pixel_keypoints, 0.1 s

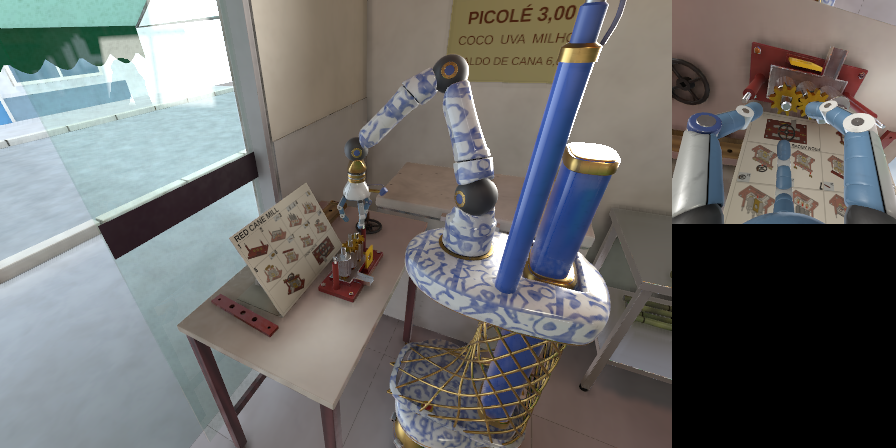R 73 -17 1114, 4 86 52, -71 39 -59, 56, tips 0 -36 146, 31 18 147, -31 18 147. Base. Camera 772, -4 -85 -53

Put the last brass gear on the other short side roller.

R519442497526483494513495500t500500500i500500500m500500500 B500500500
